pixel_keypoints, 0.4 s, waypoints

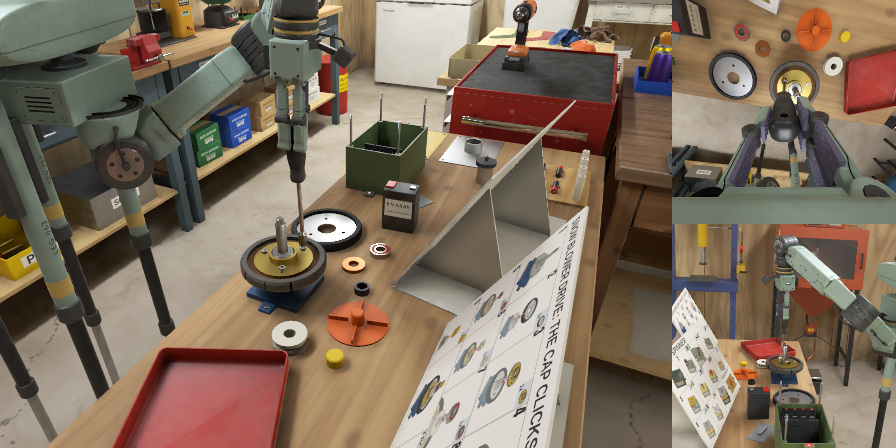R -61 -141 769, -4 86 52, -27 49 -83, 31. Base. Camera 570, -2 -85 -53

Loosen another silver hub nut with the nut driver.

R456249491472363477447368517 B500500500
